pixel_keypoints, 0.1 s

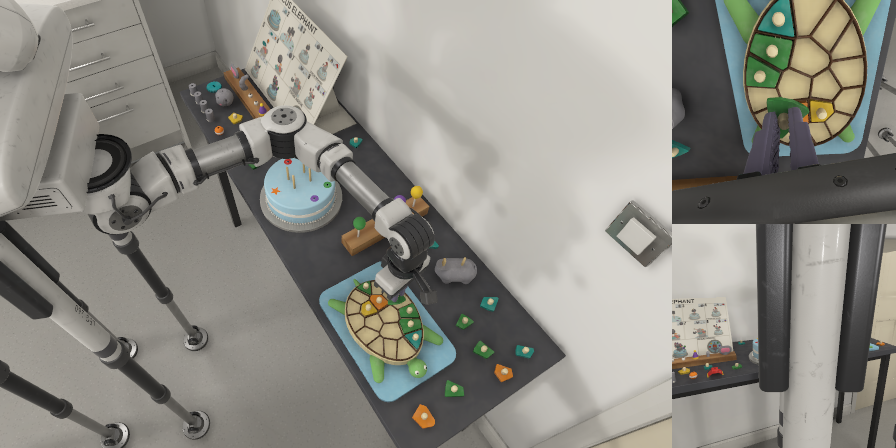R 132 150 1021, -1 57 82, -75 54 -38, 11. Base. Camera 1828, 0 -56 -83

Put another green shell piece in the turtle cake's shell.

R574611486569642485563651489
